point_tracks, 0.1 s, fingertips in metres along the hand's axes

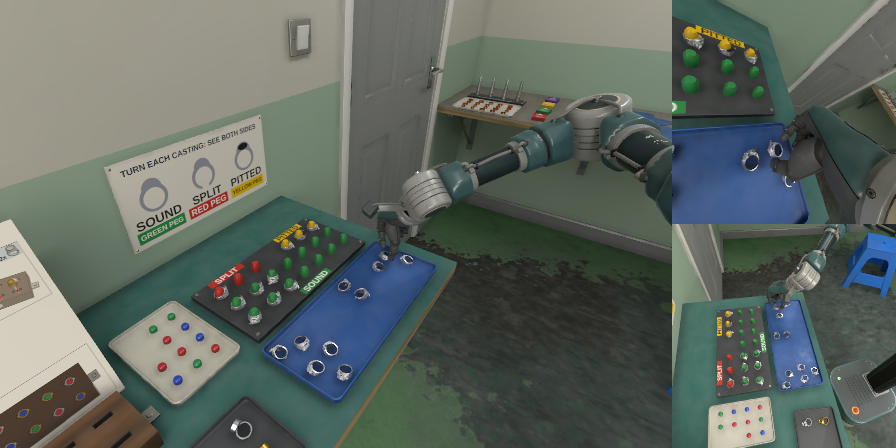R 120 58 863, -1 84 54, -27 -53 81, 18, tips 15 23 125, 16 70 126, 6 43 74, -10 41 65, -22 39 59. Base. Camera 550, 1 -84 -55
0: (391.3, 202.9, 0.798)
1: (389.7, 252.7, 0.847)
2: (383.4, 243.2, 0.878)
3 thumb: (0.015, 0.023, 0.125)
4 index: (0.016, 0.070, 0.126)
5 middle: (0.006, 0.043, 0.074)
6 ring: (-0.010, 0.041, 0.065)
7 little: (-0.022, 0.039, 0.059)
base: (0.000, 0.000, 0.000)

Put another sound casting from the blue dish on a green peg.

0: (390.8, 206.5, 0.803)
1: (389.2, 255.8, 0.853)
2: (382.9, 246.2, 0.883)
3 thumb: (0.016, 0.024, 0.125)
4 index: (0.015, 0.070, 0.126)
7 little: (-0.021, 0.039, 0.059)
